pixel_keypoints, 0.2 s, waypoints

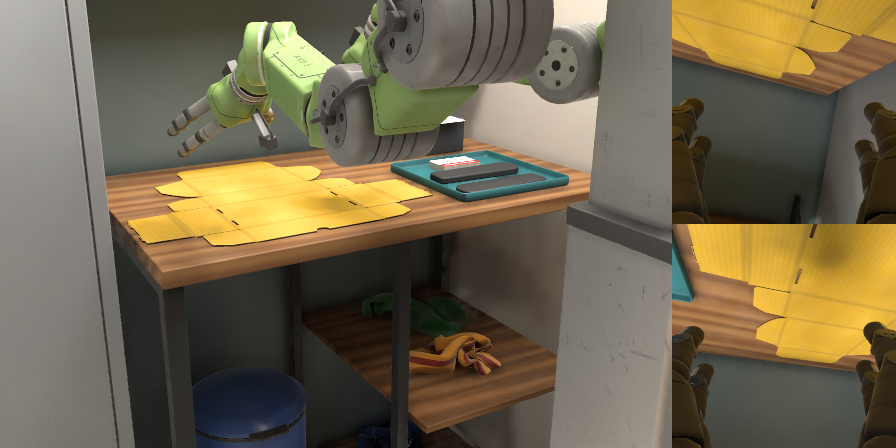R 25 -192 1308, -30 66 68, -75 27 -60, 126, tips 18 -74 147, 18 74 147, -18 74 147, -18 -74 147. L -181 -156 1215, -39 25 88, -80 37 -46, 126, tips 18 74 147, 18 -74 147, -18 -74 147, -18 74 146. Base. Camera 1183, -1 -95 -32

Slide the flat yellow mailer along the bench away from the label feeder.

R538255503544328502481351502t500500500i500500500m500500500r500500500 L407316503345384503424340503i500500500r500500500 B499499500
